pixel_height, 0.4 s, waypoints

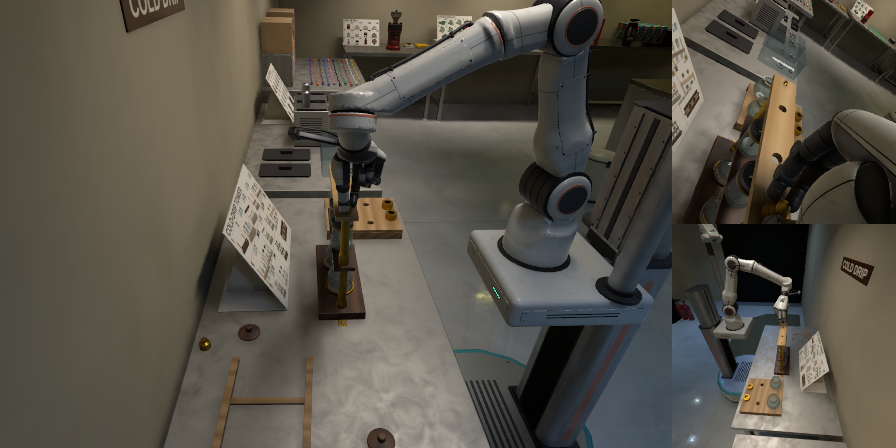R 38 485 878, -1 100 0, 20 0 98, 14, tips 23 50 175, 33 85 177, 7 86 177, -14 61 79, -31 59 72. Base. Camera 840, 2 53 85, 100 -3 0

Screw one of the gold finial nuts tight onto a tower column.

R345202353499598499486t502528489i497484494m501486493r499500500l501500501 B500500500
